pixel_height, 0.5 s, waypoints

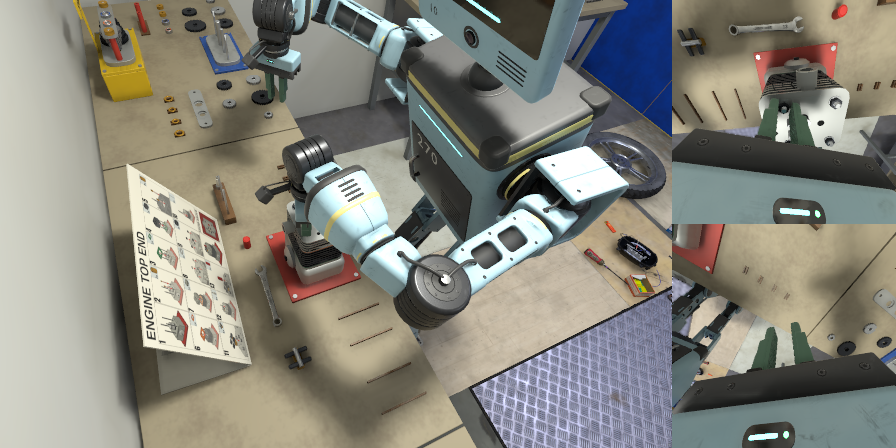R -97 638 863, 1 100 0, -93 1 37, 21. L -6 713 509, 1 100 1, -8 -1 100, 17. Base. Camera 920, 7 81 59, 100 -8 0

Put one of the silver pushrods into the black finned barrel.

R267106265500493500503 L306219233500496500500 B500500500
